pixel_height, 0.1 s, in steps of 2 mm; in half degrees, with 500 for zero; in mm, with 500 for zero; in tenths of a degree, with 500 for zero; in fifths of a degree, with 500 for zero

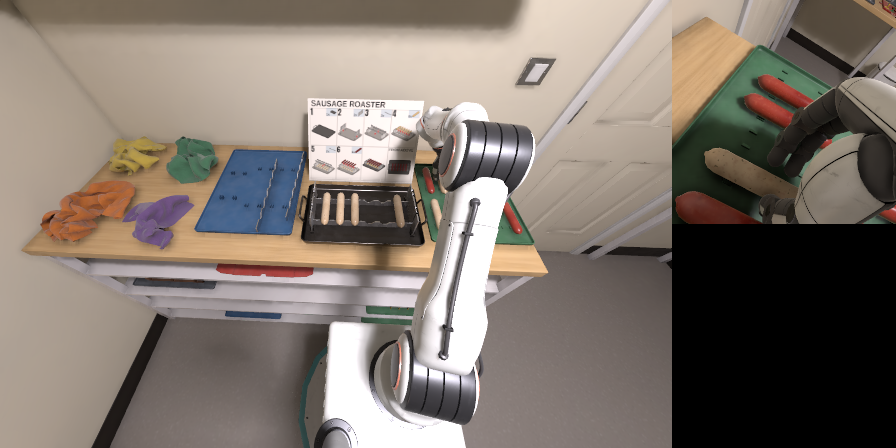R 426 634 704, 0 99 14, 100 0 -5, 30, tips 22 41 176, 34 93 177, 9 93 177, -14 57 93, -31 56 84. Base. Head 3 53. Camera 1535, 0 80 60, 100 0 0

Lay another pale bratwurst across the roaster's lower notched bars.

R441178444501500500495t500505499i500497500m500497500r500500497l501500498 B500500500
